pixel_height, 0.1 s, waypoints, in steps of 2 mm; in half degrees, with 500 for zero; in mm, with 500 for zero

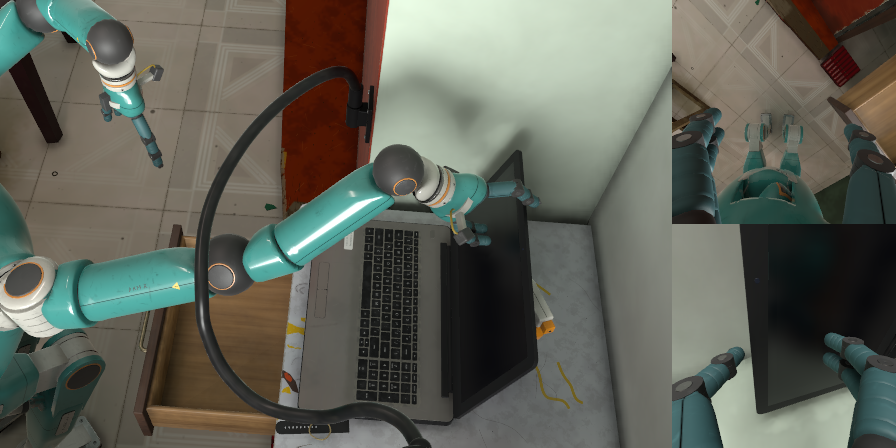R 308 1038 710, 79 61 9, -60 79 -8, 86, tips 0 -52 145, 12 51 147, -12 51 146. L -325 1174 968, 0 100 0, 66 0 -75, 126, tips 0 75 145, 12 -74 147, -12 -74 147. Camera 2032, 3 83 55, 100 -4 0

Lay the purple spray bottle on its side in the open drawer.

R508219494500500501501t500501501i500500500m500500500 L133134429500500500500
